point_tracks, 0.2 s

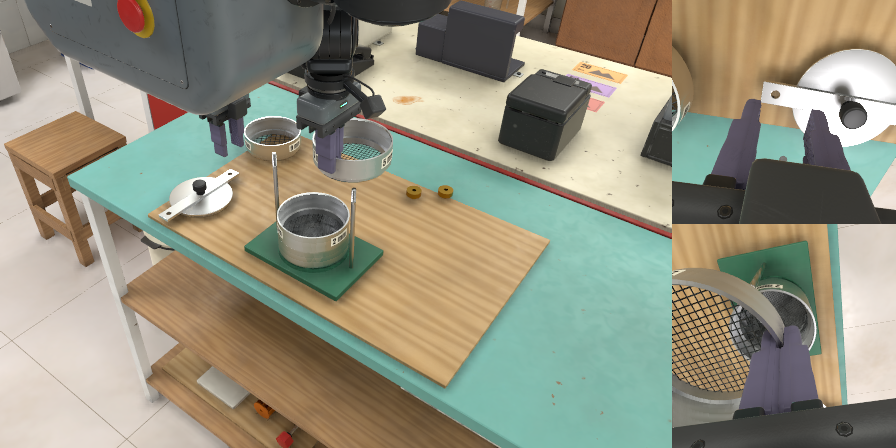R -10 -96 948, -1 77 64, -60 51 -62, 4. L -217 -162 1245, -1 77 64, -60 51 -62, 36. Base. Camera 791, 1 -77 -64
0: (328.6, 90.4, 0.871)
1: (333.0, 157.4, 0.955)
2: (323.8, 164.1, 0.941)
10: (222.0, 89.8, 1.169)
11: (218.2, 149.3, 1.228)
12: (237.8, 137.6, 1.263)
base: (0.000, 0.000, 0.000)

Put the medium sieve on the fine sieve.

0: (298.0, 93.8, 0.873)
1: (304.3, 160.6, 0.956)
2: (296.1, 166.5, 0.944)
10: (226.8, 79.0, 1.210)
11: (223.2, 137.1, 1.270)
12: (242.0, 125.9, 1.304)
